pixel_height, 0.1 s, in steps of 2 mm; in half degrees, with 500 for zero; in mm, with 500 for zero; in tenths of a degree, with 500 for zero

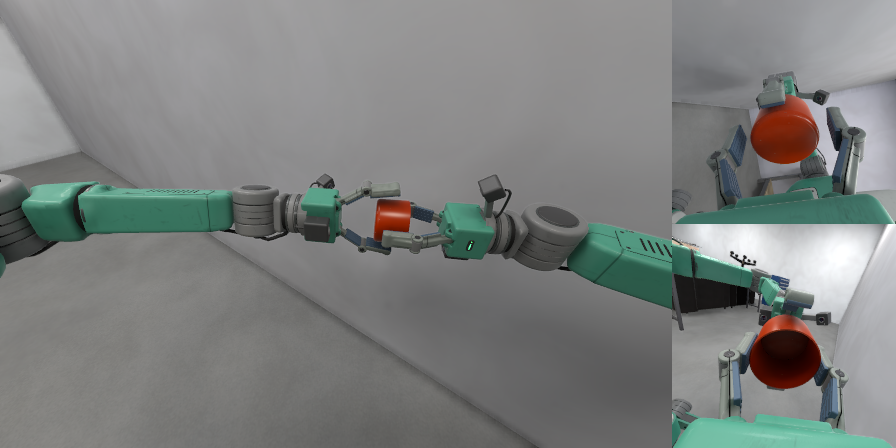R 81 225 313, -99 0 16, 16 0 99, 63. L 84 222 314, 99 0 -15, 0 -100 0, 92. Base. Camera 1047, 0 59 81, 100 0 0

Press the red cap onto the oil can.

R388222411500500500497 L390220413500500500469 B500500500
